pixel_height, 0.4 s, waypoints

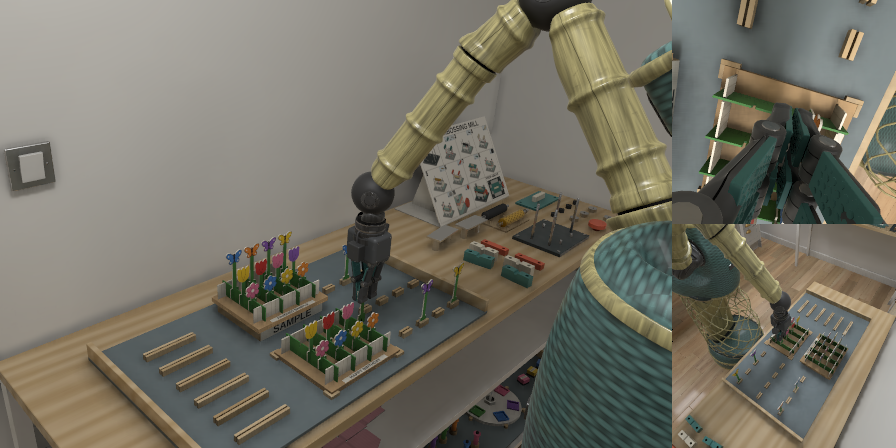R 98 696 1160, 0 100 1, 71 0 -71, 2. Base. Camera 833, 2 42 91, 100 -5 0

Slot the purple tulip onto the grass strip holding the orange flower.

R364295126500500500498 B500500500
